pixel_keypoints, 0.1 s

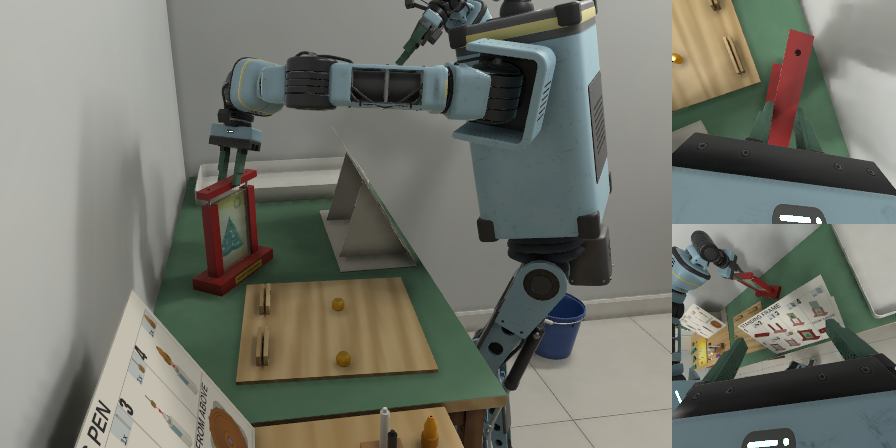R 188 -466 1629, -62 78 -9, -7 6 100, 110. L -244 -102 1353, -16 99 4, -90 -16 41, 29. Base. Camera 652, -1 -93 -38

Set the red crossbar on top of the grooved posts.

R593198500 L401358501389434497397435506 B500500500
